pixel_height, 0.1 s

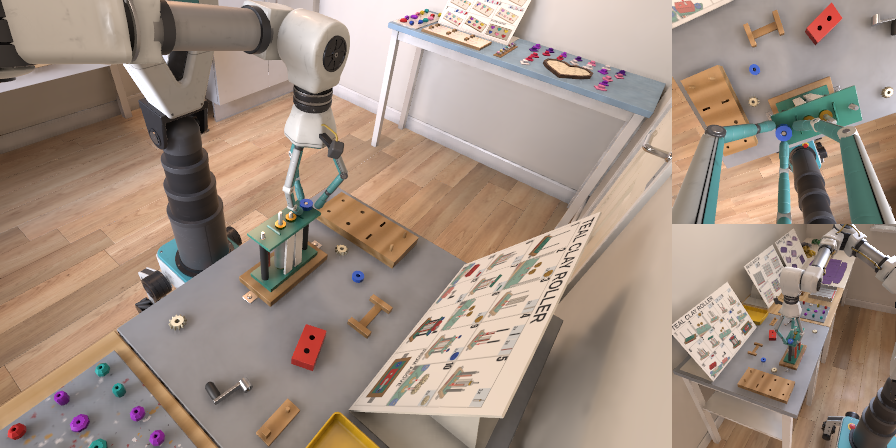R -11 484 557, 0 100 0, -100 0 0, 30, tips 0 -22 199, 18 11 199, -18 11 200. Base. Camera 637, 7 69 72, 100 -10 0

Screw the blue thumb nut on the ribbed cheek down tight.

R305203152500463500499i500500500m500500500 B500500500
